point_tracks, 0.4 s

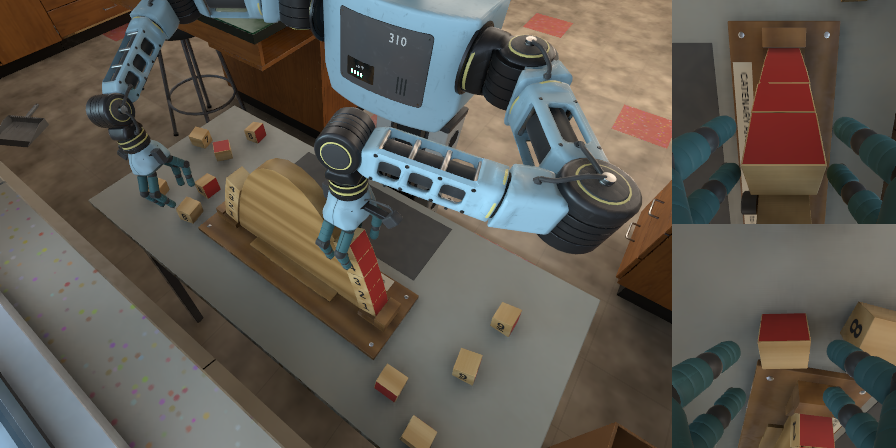R -382 -77 923, 31 67 67, 40 -73 55, 56, tips 18 -36 131, 19 36 131, -19 36 131, -19 -36 131. L 29 33 683, 7 65 76, -62 62 -47, 63, tips 18 40 131, 19 -39 131, -19 -39 131, -19 39 131. Base. Camera 1520, -1 -61 -79
0: (142.1, 150.2, 0.843)
1: (164.2, 201.8, 0.902)
2: (184.2, 179.9, 0.944)
3: (0.018, -0.036, 0.131)
4: (0.019, 0.036, 0.131)
5: (-0.019, 0.036, 0.131)
6: (-0.019, -0.036, 0.131)
10: (348.2, 193.3, 0.592)
11: (336.8, 257.2, 0.663)
12: (365.3, 226.7, 0.703)
13: (0.018, 0.040, 0.131)
14: (0.019, -0.039, 0.131)
15: (-0.019, -0.039, 0.131)
16: (-0.019, 0.039, 0.131)
base: (0.000, 0.000, 0.000)

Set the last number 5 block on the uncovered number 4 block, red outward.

10: (348.2, 188.7, 0.585)
11: (335.6, 254.9, 0.655)
12: (366.3, 222.2, 0.697)
13: (0.018, 0.042, 0.131)
14: (0.019, -0.042, 0.131)
15: (-0.019, -0.042, 0.131)
16: (-0.019, 0.042, 0.131)
